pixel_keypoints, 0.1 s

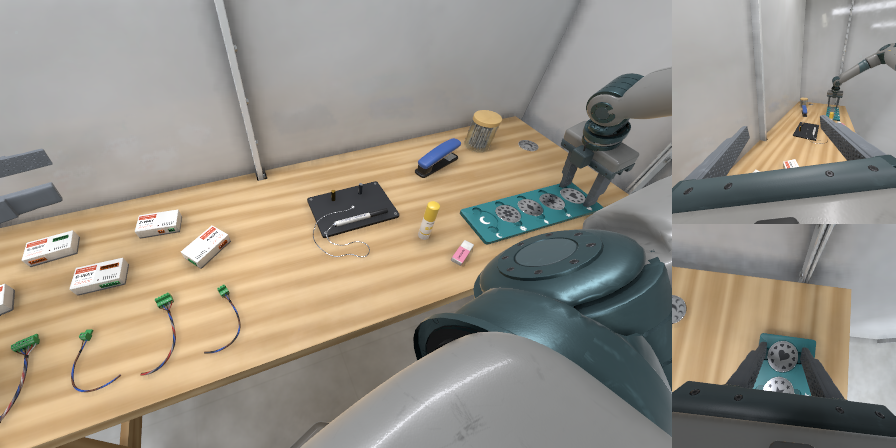R 589 -80 743, 33 54 77, 31 71 -63, 62. L -402 -67 416, 75 -42 51, 66 45 -61, 128. Base. Camera 527, 0 -66 -75

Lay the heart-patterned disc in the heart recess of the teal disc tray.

R756396497725431501755467494 L110477500212458500204400500 B500500500
